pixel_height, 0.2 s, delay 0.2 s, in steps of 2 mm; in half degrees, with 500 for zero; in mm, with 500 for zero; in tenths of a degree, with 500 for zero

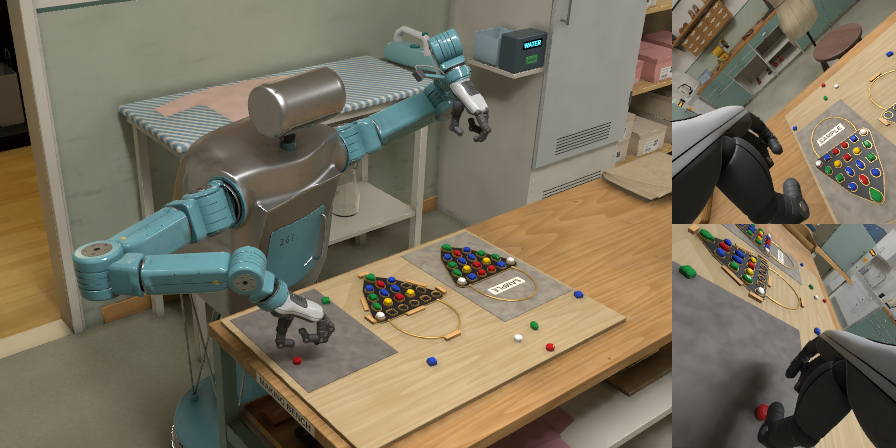R -52 974 1340, 0 100 1, 98 -1 18, 21, tips 17 21 107, 17 72 107, 7 43 74. L 315 726 1816, 0 100 -1, -65 1 76, 21, tips 16 -22 107, 17 -72 108, 6 -44 74. Base. Camera 1842, 0 46 89, 100 -1 0

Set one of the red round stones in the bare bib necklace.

R298356427499486500499t500500500i500500501m500500499 L467139558500500500501t500500500i499500500m500500499 B500500500
